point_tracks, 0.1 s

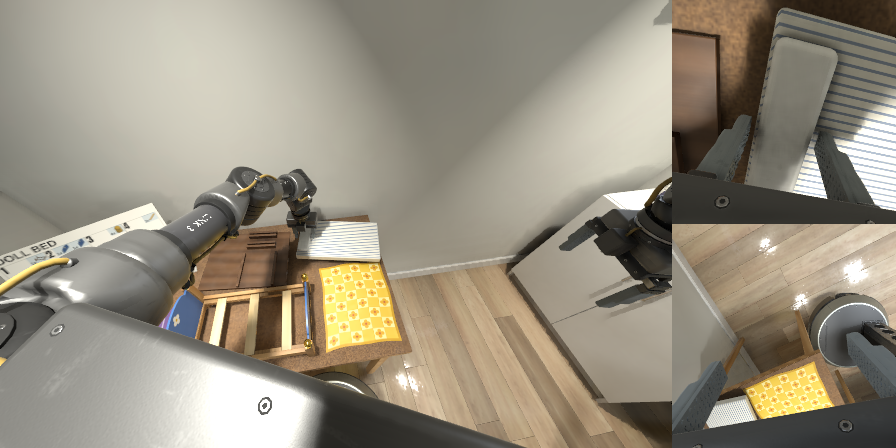R 487 93 435, 0 64 77, -8 77 -64, 110. L -129 45 931, 0 64 77, 100 3 -3, 59. Base. Camera 817, 0 -64 -77
0: (652.9, 233.4, 0.343)
1: (566.1, 243.2, 0.477)
2: (608.8, 304.0, 0.394)
10: (300.6, 214.5, 0.839)
11: (313.5, 234.2, 0.930)
12: (294.6, 233.6, 0.932)
base: (0.000, 0.000, 0.000)

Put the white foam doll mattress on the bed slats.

0: (652.9, 233.4, 0.343)
1: (566.0, 243.1, 0.476)
2: (608.8, 304.1, 0.394)
10: (300.6, 214.5, 0.839)
11: (313.2, 234.1, 0.930)
12: (295.0, 233.5, 0.932)
